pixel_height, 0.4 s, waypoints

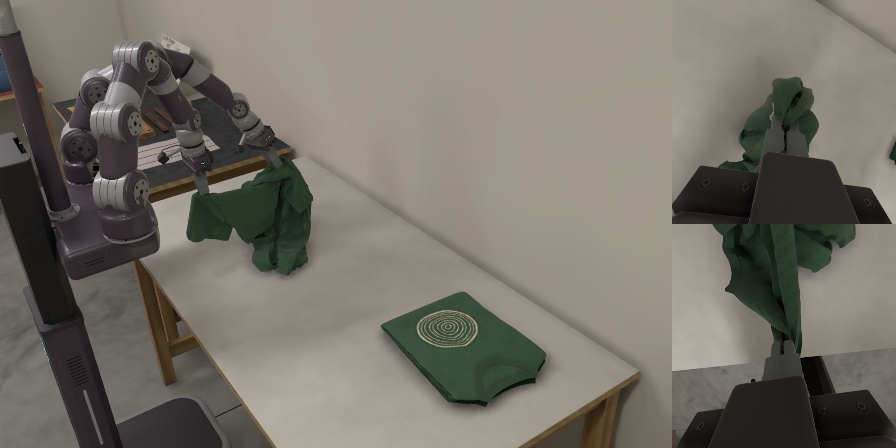R -441 863 1739, 3 100 9, 55 6 -83, 3. L -239 859 1885, 39 91 14, 67 -18 -72, 7. Base. Camera 1137, -3 50 87, 100 6 0

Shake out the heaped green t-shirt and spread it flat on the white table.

R205192277500491497502 L275162279500500500498 B500500500
